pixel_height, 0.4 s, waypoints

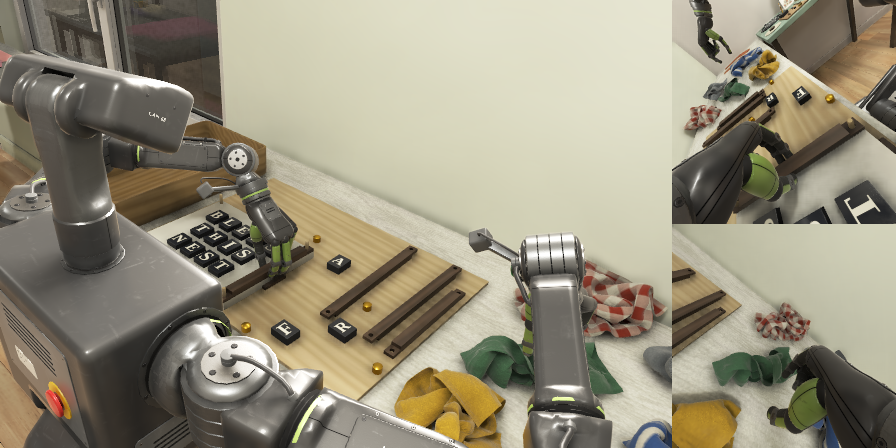R 331 567 631, 0 100 0, 67 0 74, 29, tips 15 16 124, 15 77 126, 6 43 74, -10 40 66, -22 39 59. L -101 681 935, -2 100 -2, -73 0 68, 18, tips 15 -29 125, 23 -62 126, 6 -62 126, -10 -43 56, -22 -42 51. Base. Camera 724, 3 52 85, 100 -5 0

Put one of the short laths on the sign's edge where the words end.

R538336157501499501501t499501500i500499500m500500500r500500500l500500500 L268266043500500500508t500504500i500495500m500495500r499500501l500500501 B500500500
